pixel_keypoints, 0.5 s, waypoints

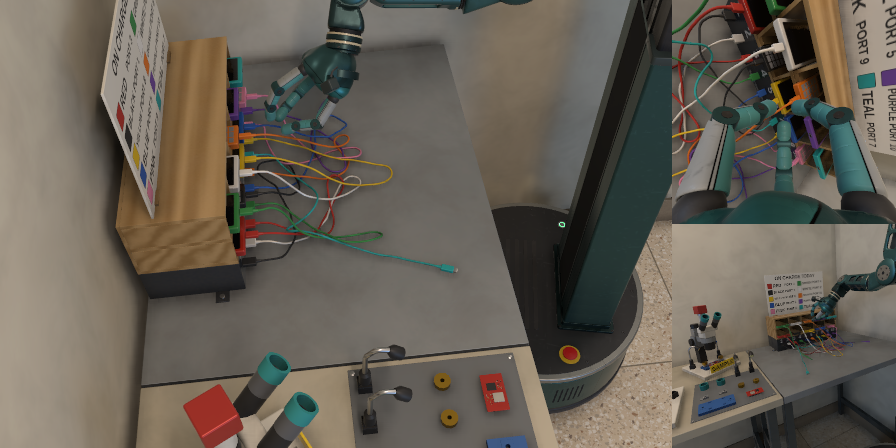R -93 -180 1265, -70 63 33, -62 -77 15, 22, tips 0 -19 153, 17 10 152, -17 10 153. Base. Camera 1058, -6 -62 -78

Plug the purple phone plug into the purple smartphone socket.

R517241508471314523464292524t500503499i497498499m504498499 B500500500
